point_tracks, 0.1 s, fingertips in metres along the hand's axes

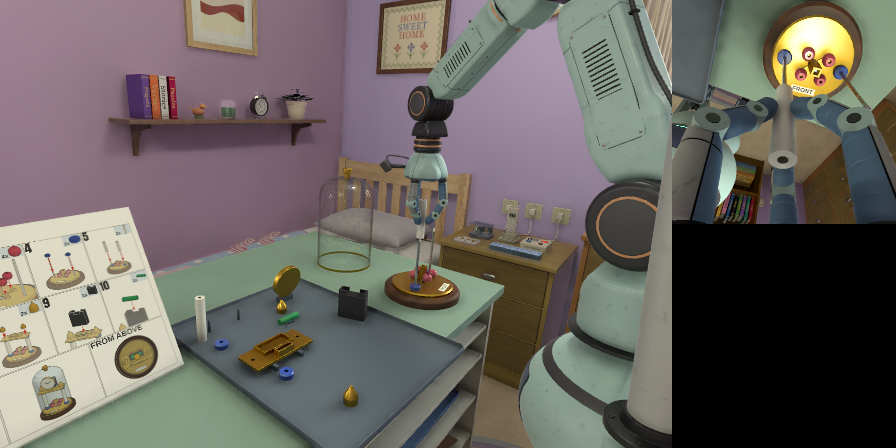R 198 -15 947, -2 97 26, 72 -17 68, 12, tips 0 -14 146, 13 7 146, -12 6 147. Base. Camera 1298, 3 -96 -27
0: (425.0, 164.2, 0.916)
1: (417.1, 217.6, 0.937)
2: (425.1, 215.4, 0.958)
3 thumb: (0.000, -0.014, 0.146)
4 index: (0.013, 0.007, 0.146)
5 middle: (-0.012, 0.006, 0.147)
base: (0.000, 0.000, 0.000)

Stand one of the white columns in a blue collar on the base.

0: (424.4, 168.2, 0.919)
1: (418.0, 220.8, 0.943)
2: (423.0, 219.4, 0.957)
3 thumb: (0.000, -0.002, 0.140)
4 index: (0.002, 0.000, 0.139)
5 middle: (0.001, -0.004, 0.139)
